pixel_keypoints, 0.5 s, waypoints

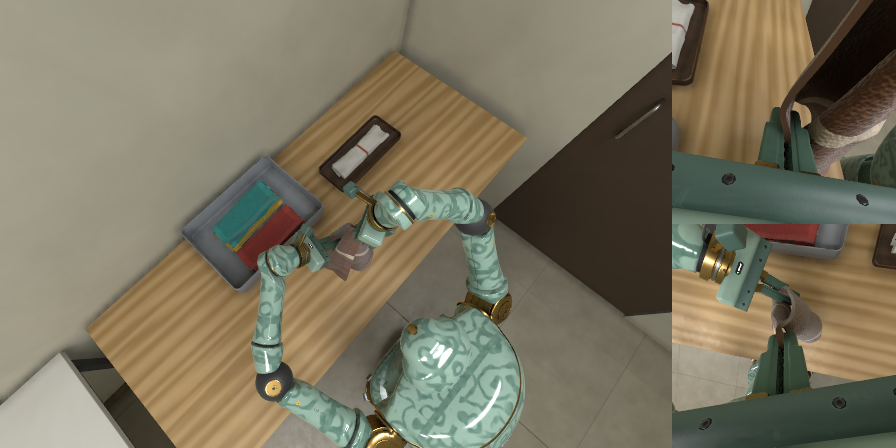R 53 15 798, -32 24 92, 36 -87 35, 3. L 1 47 970, 73 -24 64, 56 74 -36, 3. Base. Camera 1180, -2 -33 -94

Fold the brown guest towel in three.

R539483511514499512515489506 L456551454484533484480527478 B500500500
